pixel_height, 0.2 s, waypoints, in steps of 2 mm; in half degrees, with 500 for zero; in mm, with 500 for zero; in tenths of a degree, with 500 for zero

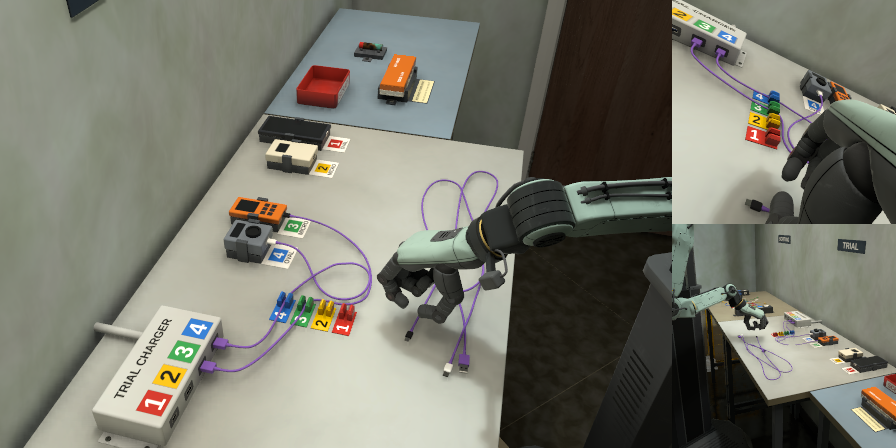R 120 726 705, -12 99 -6, -83 -7 55, 5, tips 23 39 129, 24 74 131, 8 52 89, -13 49 80. Base. Camera 1620, 0 62 78, 100 -1 0

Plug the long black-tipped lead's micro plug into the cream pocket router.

R413314440500500500499t500500500i500500500m500500501r500500499 B500500500
